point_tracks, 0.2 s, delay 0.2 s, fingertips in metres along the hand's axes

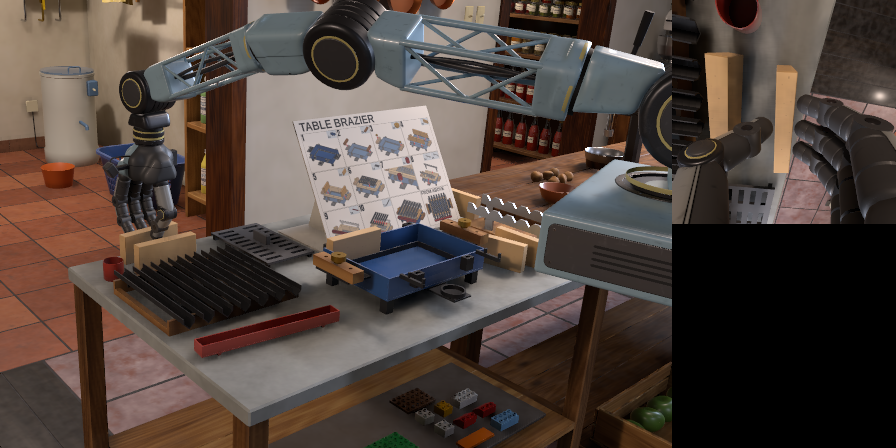R -380 4 1537, -9 93 36, -75 -30 59, 24, tips 0 -25 176, 30 22 178, 0 22 178, -30 22 178. Base. Camera 599, 5 -94 -33
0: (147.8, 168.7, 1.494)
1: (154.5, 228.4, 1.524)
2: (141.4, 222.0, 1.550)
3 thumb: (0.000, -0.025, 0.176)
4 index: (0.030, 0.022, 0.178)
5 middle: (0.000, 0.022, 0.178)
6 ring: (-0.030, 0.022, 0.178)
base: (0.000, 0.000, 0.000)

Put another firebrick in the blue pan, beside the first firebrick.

0: (147.8, 169.9, 1.495)
1: (151.2, 227.8, 1.531)
2: (144.5, 224.5, 1.544)
3 thumb: (0.000, -0.016, 0.174)
4 index: (0.030, 0.017, 0.177)
5 middle: (0.000, 0.017, 0.177)
6 ring: (-0.030, 0.017, 0.177)
